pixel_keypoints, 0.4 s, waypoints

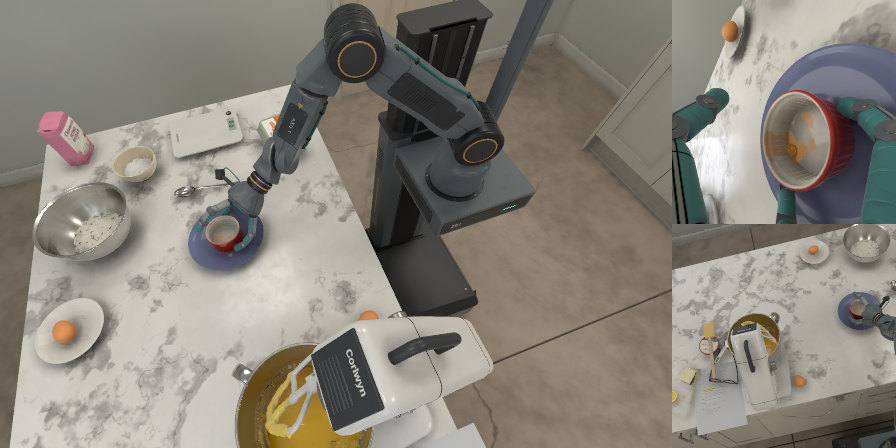R -296 18 892, -65 73 19, 44 17 88, 108, tips 0 -66 147, 49 37 147, -48 33 148. Camera 813, -3 -52 -85

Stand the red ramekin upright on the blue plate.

R413457501364503497402516504t500500500i503497500m495503499
